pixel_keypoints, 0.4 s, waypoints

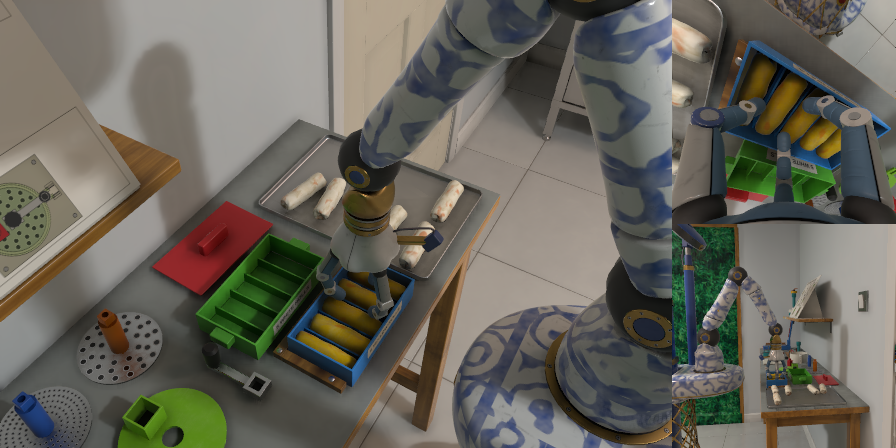R 39 101 895, 0 70 71, -53 61 -59, 49, tips 0 -32 146, 28 17 146, -28 16 146. Base. Camera 754, -1 -70 -72

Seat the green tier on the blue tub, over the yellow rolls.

R519487474532553477501599477t500499500i501500500m499501500 B500500500
